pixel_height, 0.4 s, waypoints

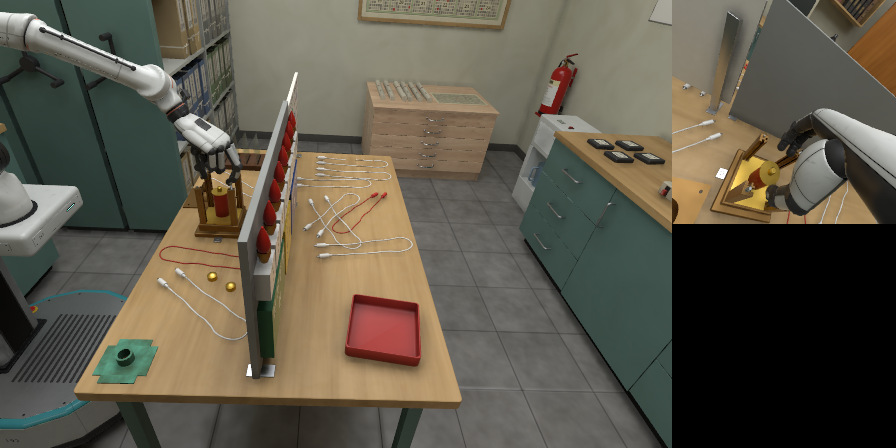R -327 571 1048, -1 100 1, 98 1 -19, 64, tips 21 23 177, 34 109 178, 9 109 178, -14 57 94, -30 55 85. Base. Camera 753, 3 57 82, 100 -6 0

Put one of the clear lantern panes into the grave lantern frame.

R215153227499498498475t501513500i500487500m500486500r500500500l500500500 B500500500
